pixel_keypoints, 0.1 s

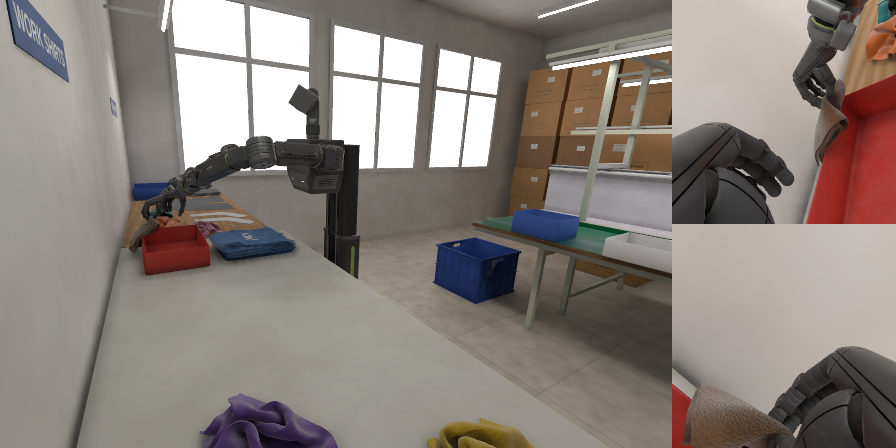R -836 -24 1470, -24 96 11, -84 -15 -53, 5, tips 8 33 103, 17 50 105, 4 51 106, -11 48 103, -23 47 92. L -644 -50 1300, -26 91 32, 90 35 -26, 40, tips 13 -13 104, 18 -66 105, 3 -66 105, -11 -66 102, -23 -68 92. Base. Camera 514, 3 -97 -24

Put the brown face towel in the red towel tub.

R323456505321494505318494510t507518493i500489496m500493497r501496498l500499500 L342437500346485499332475501t500500500i500500500m500500500r500500500l500500500 B500500500
